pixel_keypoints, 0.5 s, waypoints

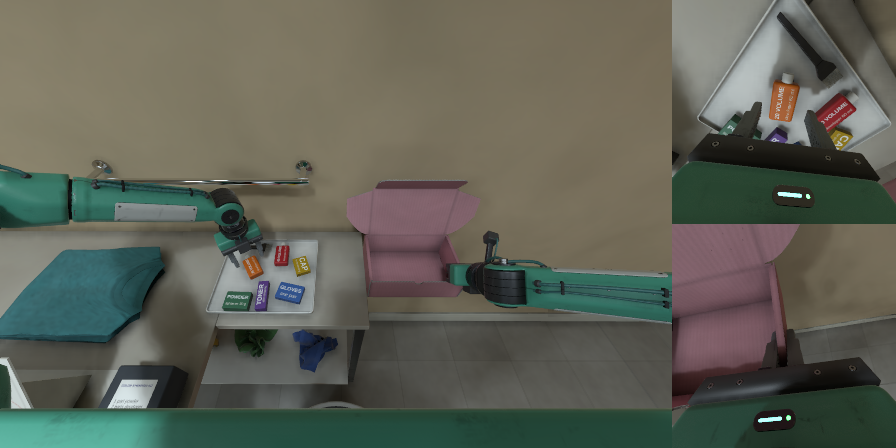R 331 124 694, 0 3 100, 100 1 0, 9. L -263 100 743, 1 68 74, 84 -40 36, 64. Base. Head 0 47. Camera 679, 0 -68 -73

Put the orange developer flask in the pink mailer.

R640576500612564500619564500 L405528559429553551404572553 B500500500
